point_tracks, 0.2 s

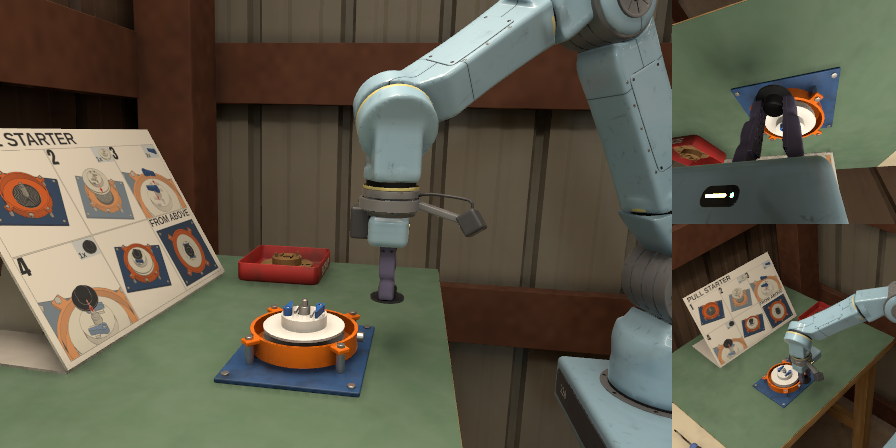R 59 74 599, -3 98 18, -16 18 -97, 21. Base. Camera 275, 3 -98 -18
0: (390.1, 183.4, 0.577)
1: (386.6, 281.4, 0.619)
2: (384.3, 291.7, 0.580)
base: (0.000, 0.000, 0.000)

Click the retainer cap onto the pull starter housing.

0: (347.8, 172.0, 0.582)
1: (346.4, 272.3, 0.614)
2: (343.9, 277.0, 0.594)
